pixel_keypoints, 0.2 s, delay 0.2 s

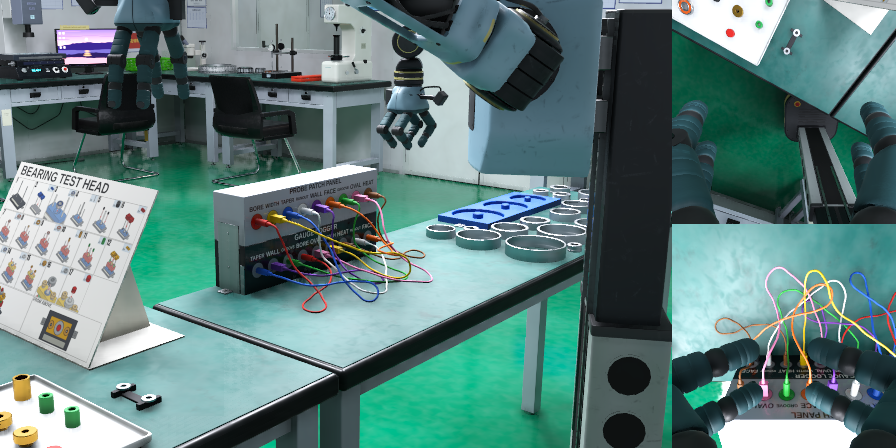R 146 -149 1736, 0 97 23, -65 18 -74, 30, tips 19 -23 109, 19 23 109, -19 23 109, -19 -23 109. L -237 -168 1085, 0 97 24, 20 -23 95, 112, tips 19 66 131, 19 -66 131, -19 -66 131, -19 66 131. Base. Camera 538, 0 -97 -24

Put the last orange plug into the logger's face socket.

done
